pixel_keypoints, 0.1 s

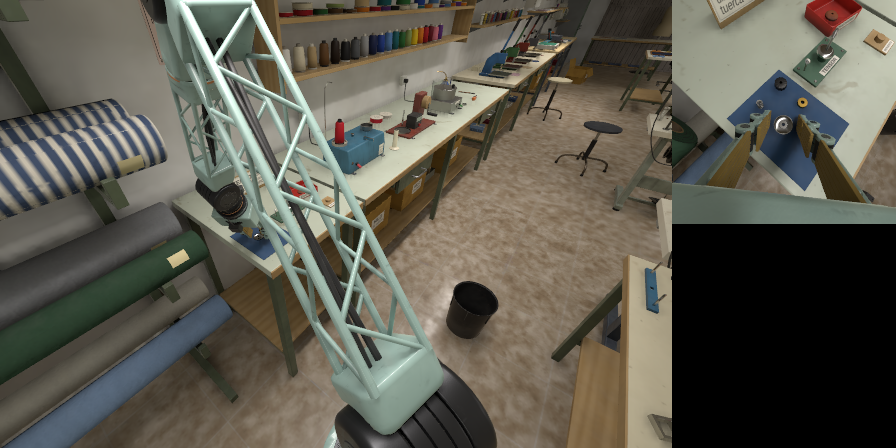R -294 32 1071, 5 36 93, 100 6 -7, 53. Camera 1607, 0 -78 -62

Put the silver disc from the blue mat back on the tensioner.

R410494500414510500427512501
